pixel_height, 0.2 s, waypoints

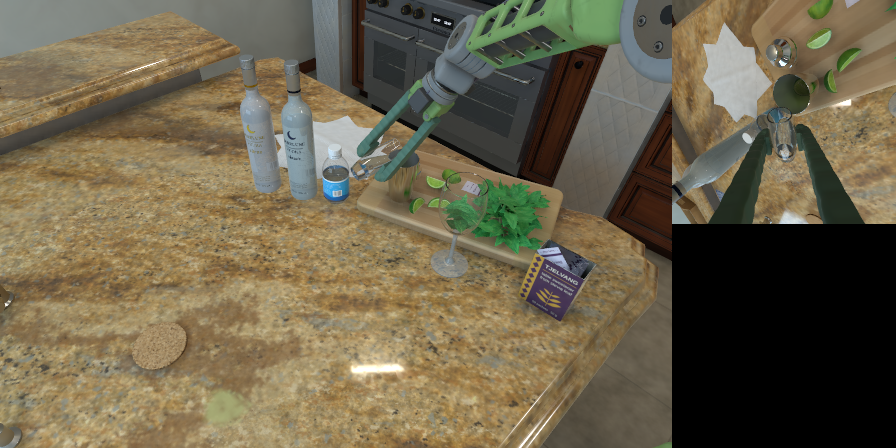R 71 571 787, -46 86 23, 55 48 -68, 45. Camera 738, -2 70 72, 100 3 0

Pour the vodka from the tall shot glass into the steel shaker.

R376158170493500511492
